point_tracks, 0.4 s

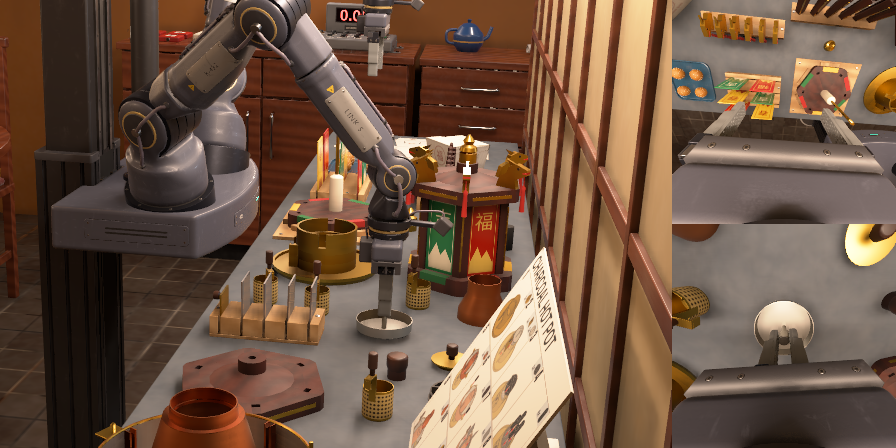R 79 134 1692, -4 96 28, -9 28 -96, 15. L 88 -353 2336, -4 96 28, -13 28 -95, 110. Base. Camera 651, 4 -96 -28
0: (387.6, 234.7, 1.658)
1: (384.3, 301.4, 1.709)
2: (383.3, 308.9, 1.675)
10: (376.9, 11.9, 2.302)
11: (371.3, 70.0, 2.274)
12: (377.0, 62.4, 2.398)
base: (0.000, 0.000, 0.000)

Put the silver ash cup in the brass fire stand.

0: (379.2, 196.1, 1.687)
1: (376.2, 263.4, 1.735)
2: (375.3, 268.9, 1.707)
10: (376.7, 11.9, 2.303)
11: (371.2, 70.0, 2.275)
12: (376.9, 62.3, 2.398)
